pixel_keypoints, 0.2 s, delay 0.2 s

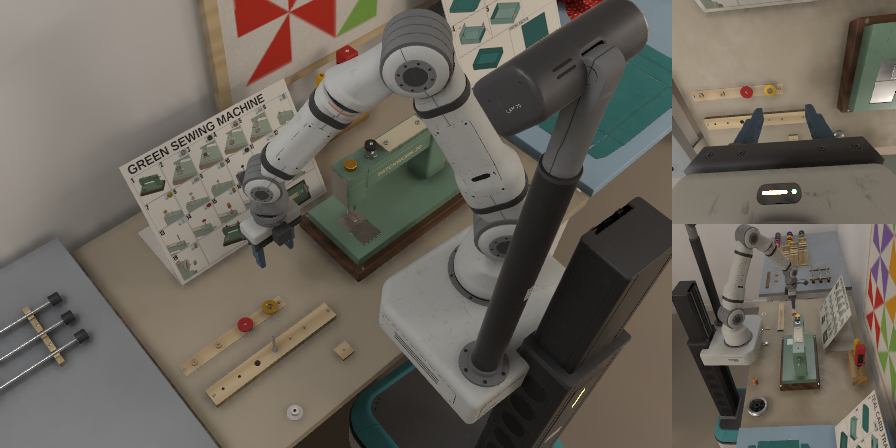R -122 55 1376, 1 60 80, 75 -53 39, 60. Base. Camera 2079, 0 -61 -79

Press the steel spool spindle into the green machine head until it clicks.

R418562486409629486440596487 B500500500
